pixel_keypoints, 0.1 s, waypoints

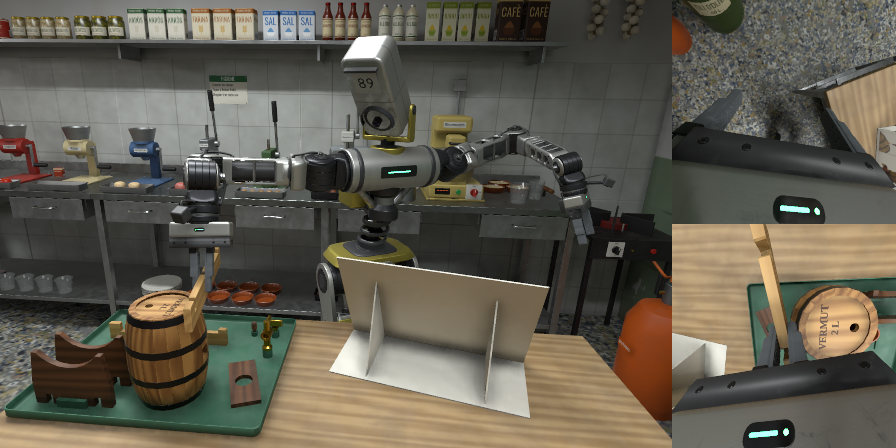R -255 117 812, 1 100 -1, -99 1 -10, 12. L 713 31 1212, 28 96 5, -62 22 -76, 110. Base. Camera 1403, 2 -96 -29

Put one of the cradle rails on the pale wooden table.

R408532495421624502411626496 L737454500 B499500500
